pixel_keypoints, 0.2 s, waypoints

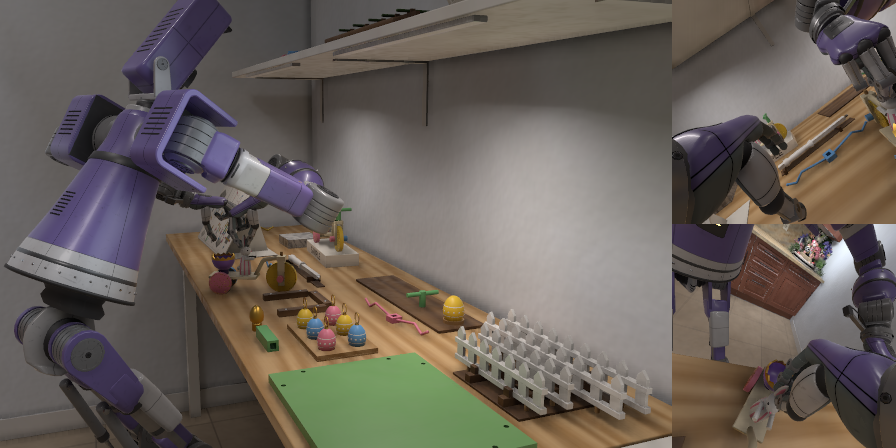R -248 50 1725, 0 98 18, -99 -2 12, 0, tips 15 41 122, 24 56 125, 6 56 124, -10 40 59. L -323 18 1904, 41 88 24, -89 45 -12, 75, tips 15 -1 124, 24 -92 125, 7 -92 125, -10 -40 66. Base. Camera 476, 0 -99 -17

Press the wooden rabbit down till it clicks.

R408468501411533501406533500t500502500i499496499m500498499r500501498 L373454500378517500405498500t500500500i500500500m500500500r500500500 B500500500
